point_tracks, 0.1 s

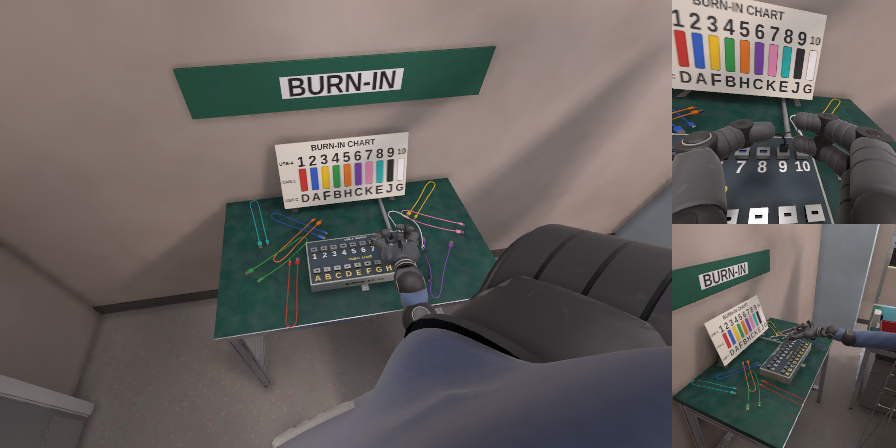R 191 21 1039, -3 -54 84, 99 -10 -2, 20, tips 0 -22 158, 15 20 160, -15 20 160. Base. Head -35 50. Camera 952, 0 -64 -77
0: (398.5, 251.0, 0.938)
1: (385.3, 229.9, 1.039)
2: (397.0, 228.7, 1.038)
3: (0.000, -0.022, 0.158)
4: (0.015, 0.020, 0.160)
5: (-0.015, 0.020, 0.160)
base: (0.000, 0.000, 0.000)
head: (-0.610, 0.874)

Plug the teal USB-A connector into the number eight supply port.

0: (397.6, 250.2, 0.895)
1: (382.4, 227.7, 0.994)
2: (394.6, 226.2, 0.995)
4: (0.015, 0.021, 0.160)
5: (-0.015, 0.021, 0.160)
head: (-0.607, 0.873)
